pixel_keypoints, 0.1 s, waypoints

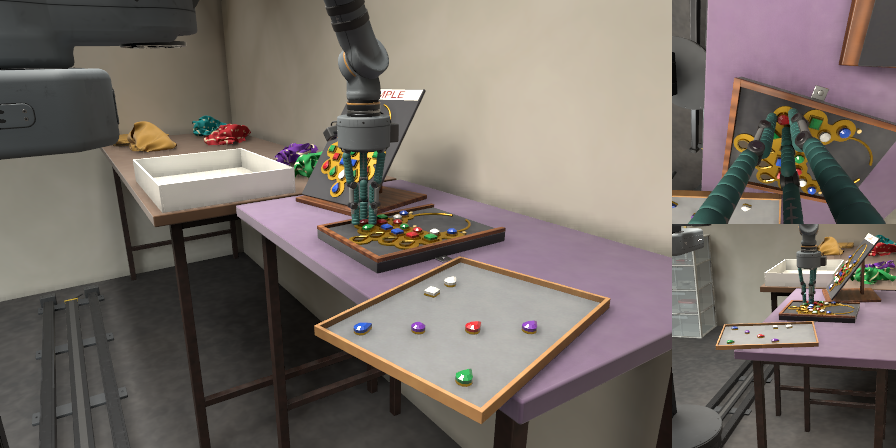R 56 -15 993, 2 95 30, 3 -30 95, 23. Camera 325, -3 -95 -30

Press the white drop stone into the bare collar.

R528393496528486496528478496
